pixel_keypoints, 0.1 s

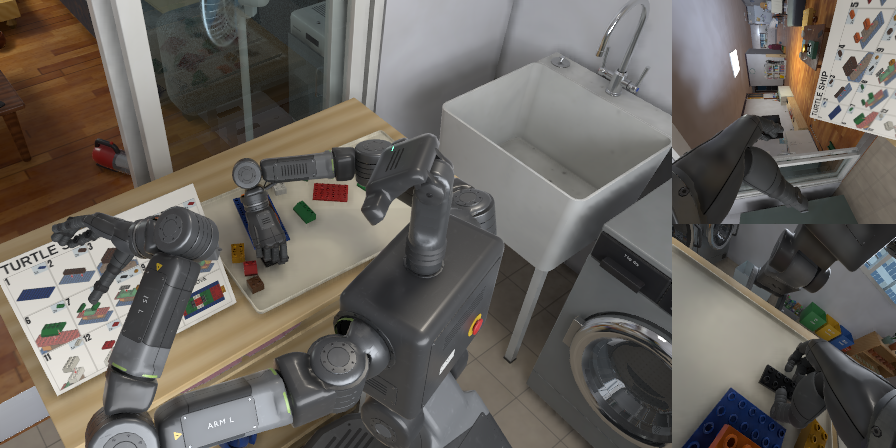R -152 79 1570, -4 70 71, 49 64 -59, 15, tips 17 26 106, 18 68 108, 6 44 75, -10 40 66, -21 39 60. L -404 70 1012, -73 65 20, 51 72 -46, 96, tips 15 12 123, 21 -106 124, 4 -106 125, -13 -107 122, -28 -104 102. Base. Camera 1201, 4 -70 -72

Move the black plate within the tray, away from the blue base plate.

R436499505434541506442558503t500499500i500500500m500500500r500500500l501500500 L298491500260606500236524500 B500500500
